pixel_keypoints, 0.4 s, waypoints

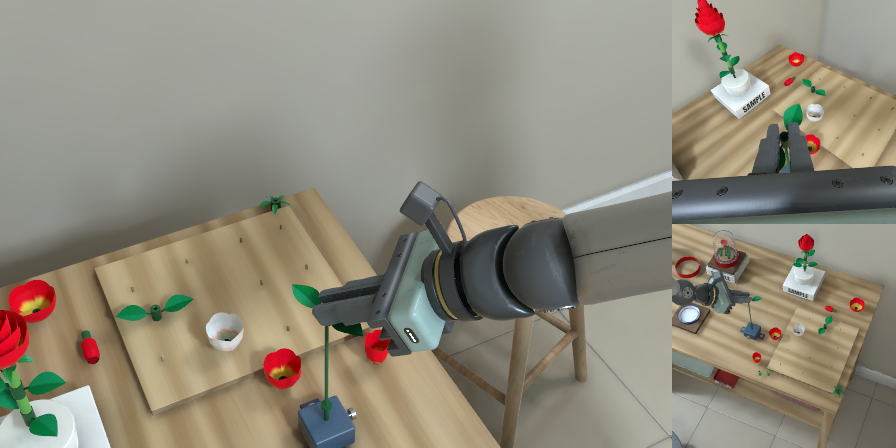R -5 79 818, -80 20 56, 31 -66 69, 9. Base. Camera 849, 1 -72 -69

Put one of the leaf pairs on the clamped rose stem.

R602601508489645510498618506
